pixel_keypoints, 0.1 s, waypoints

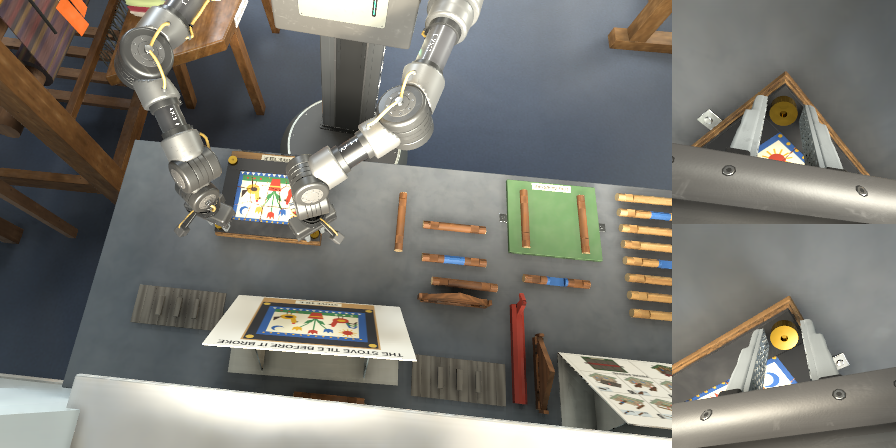R -310 -2 1199, -1 35 94, -91 -38 13, 33. L -58 23 1192, -1 35 93, -84 50 -20, 33. Base. Camera 1179, 1 -35 -94

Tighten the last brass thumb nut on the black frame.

R372472500393495504374500495 L475486499473524497482499502 B500500500
